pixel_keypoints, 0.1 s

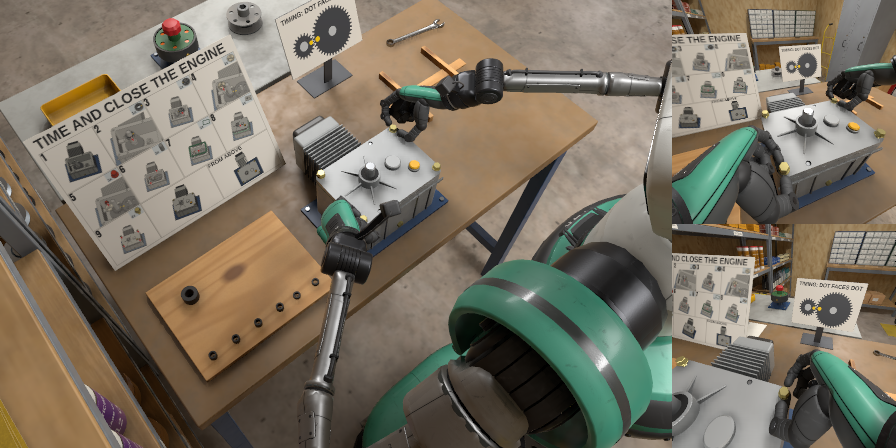R 116 -187 1179, -45 72 54, -61 -68 40, 11, tips 18 29 106, 18 66 108, 6 43 74, -10 40 66, -22 39 59. L 53 -2 1073, 46 11 88, 60 69 -40, 9, tips 18 -30 105, 18 -64 106, 7 -43 71, -10 -40 62, -22 -39 57. Base. Camera 1926, 0 -50 -87

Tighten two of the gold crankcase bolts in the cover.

R579279506563367501549354500t500499500i500500500m500500500r500500501l500501500 L506495494534504502520490501t500500500i499499502m500500500r500500500l500500499 B500500500
